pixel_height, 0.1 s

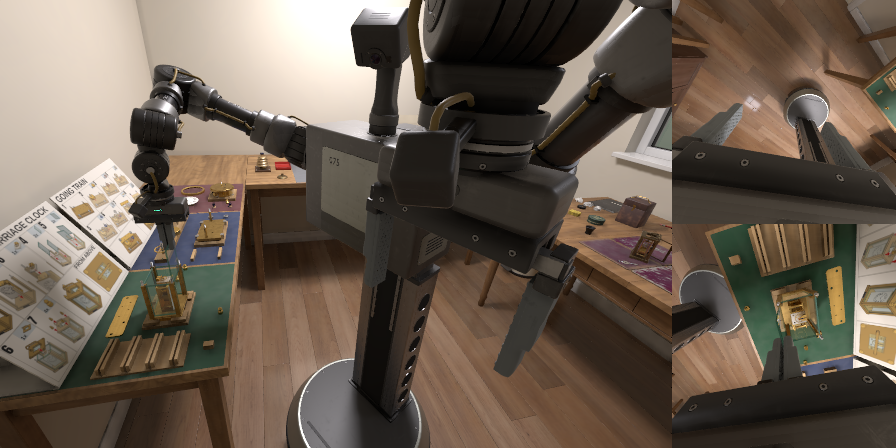R -404 429 685, -1 100 0, -98 -1 -21, 2. L 86 169 193, 0 100 0, -67 0 74, 110. Base. Camera 647, 2 46 89, 100 -5 0

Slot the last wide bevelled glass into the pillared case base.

R170252192500500500501 L431306478 B500500500
